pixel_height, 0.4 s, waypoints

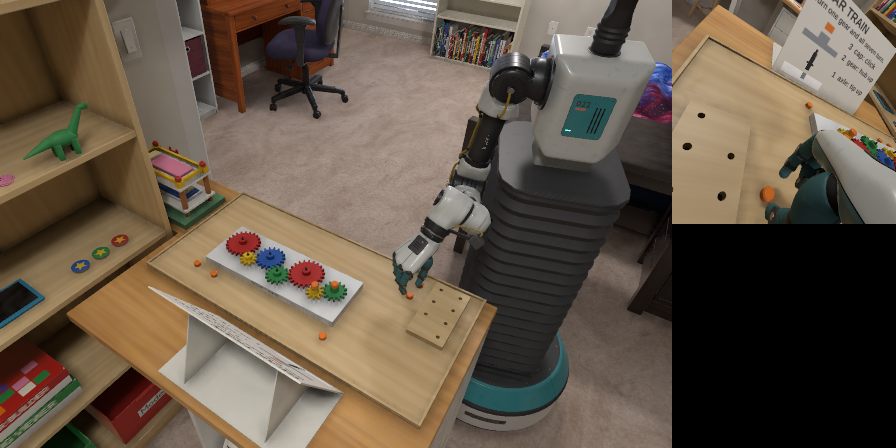R 191 836 748, 0 100 0, -82 0 -57, 18, tips 15 23 124, 15 70 125, 7 44 74, -10 40 66, -21 39 60. Base. Camera 886, 1 65 76, 100 -1 0

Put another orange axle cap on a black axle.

R410288040499500500497t500504500i500497500m500500500r500500500l500500500 B500500500
